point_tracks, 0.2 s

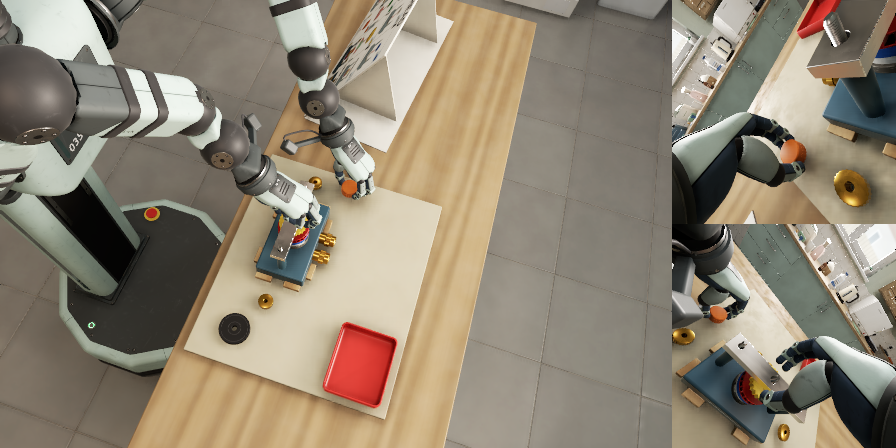R -72 -16 905, -6 43 90, 95 31 -9, 40, tips 13 13 104, 20 66 105, 5 65 106, -8 34 55. L 28 -72 1039, -6 44 90, -78 -58 23, 25, tips 13 -20 104, 21 -58 105, 5 -57 105, -9 -37 47. Base. Camera 936, 5 -43 -90
0: (291.7, 177.5, 0.796)
1: (276.1, 207.8, 0.907)
2: (309.2, 218.9, 0.902)
3: (0.013, 0.013, 0.104)
4: (0.020, 0.066, 0.105)
5: (0.005, 0.065, 0.106)
6: (-0.008, 0.034, 0.055)
10: (355.4, 151.4, 0.931)
11: (340.3, 179.5, 1.044)
12: (358.5, 192.5, 1.033)
13: (0.013, -0.020, 0.104)
14: (0.021, -0.058, 0.105)
15: (0.005, -0.057, 0.105)
16: (-0.009, -0.037, 0.047)
base: (0.000, 0.000, 0.000)

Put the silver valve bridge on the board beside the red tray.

0: (291.4, 181.5, 0.805)
1: (276.1, 211.1, 0.915)
2: (309.0, 222.0, 0.910)
3: (0.013, 0.013, 0.105)
10: (353.6, 155.2, 0.939)
11: (342.1, 185.0, 1.050)
12: (354.0, 193.4, 1.043)
13: (0.014, -0.035, 0.100)
14: (0.019, -0.048, 0.102)
15: (0.005, -0.051, 0.103)
16: (-0.009, -0.036, 0.047)
